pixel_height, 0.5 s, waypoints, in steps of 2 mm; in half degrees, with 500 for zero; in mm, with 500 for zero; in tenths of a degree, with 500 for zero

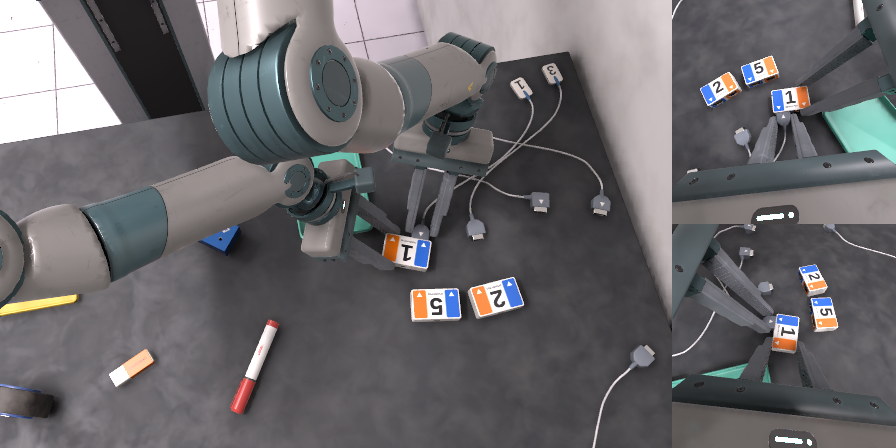R 78 877 269, 57 82 -10, -18 0 -98, 44. L 133 874 304, -9 87 -49, -98 0 18, 26. Base. Camera 1698, 0 94 33, 100 0 0

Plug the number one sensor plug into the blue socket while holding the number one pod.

R386246410500500500515 L423220416500500500515 B500500500
